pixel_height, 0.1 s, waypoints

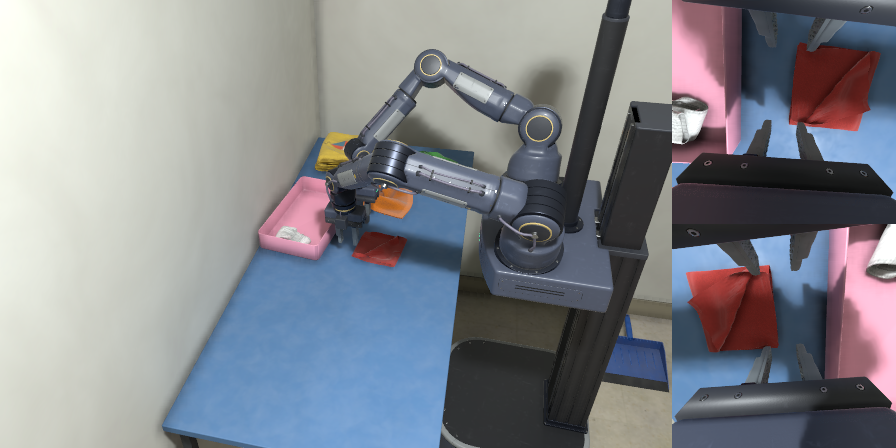R 40 1100 1484, 1 100 -9, -94 4 35, 35. L 2 1099 1378, 6 100 6, 94 -4 -34, 35. Base. Camera 1159, -2 60 80, 100 3 0

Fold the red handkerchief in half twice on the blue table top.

R362212079499500497500 L351234080499500496500 B500500500
